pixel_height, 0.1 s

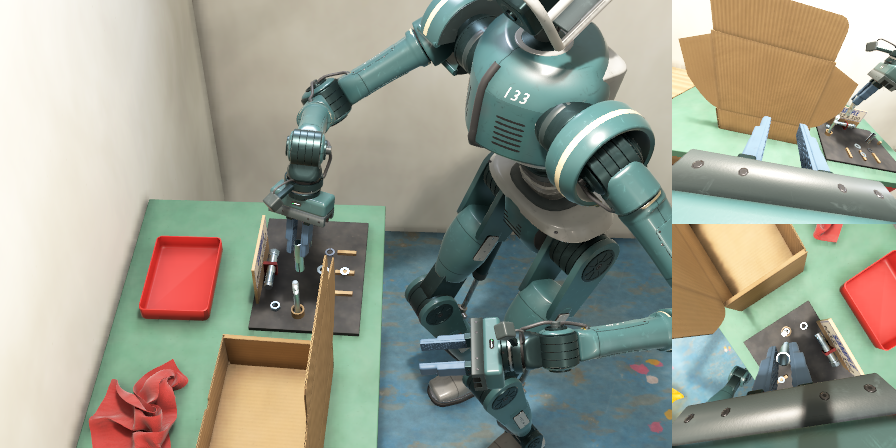R -101 1225 1098, -12 96 -26, -91 0 41, 16. L 121 1202 833, -97 21 9, 9 0 100, 37. Base. Camera 1413, -2 73 69, 100 2 0

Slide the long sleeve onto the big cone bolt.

R296247187500500500484 B500500500
